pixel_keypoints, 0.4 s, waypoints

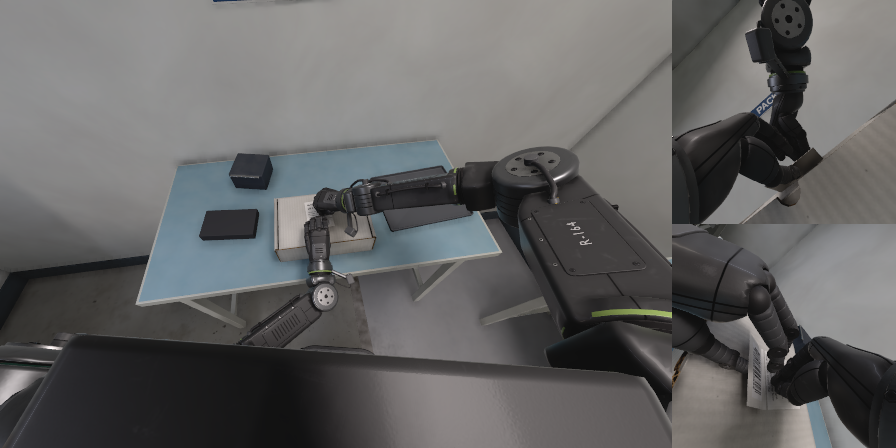R -40 -35 711, -12 28 95, -93 -38 0, 0, tips 11 37 103, 19 40 105, 3 42 105, -11 42 103, -23 58 92. L -38 2 672, -7 -54 84, 3 84 54, 16, tips 12 -24 105, 18 -52 106, 3 -52 105, -11 -53 102, -23 -55 92. Base. Head 4 58. Camera 680, 0 -53 -85

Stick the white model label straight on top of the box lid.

R489459504489484504483481504t502512495i499495498m501495498r500501500l500500500 L489558465487520467486508474t500499499i500500500m500500500r500500500l500501500 B500500500
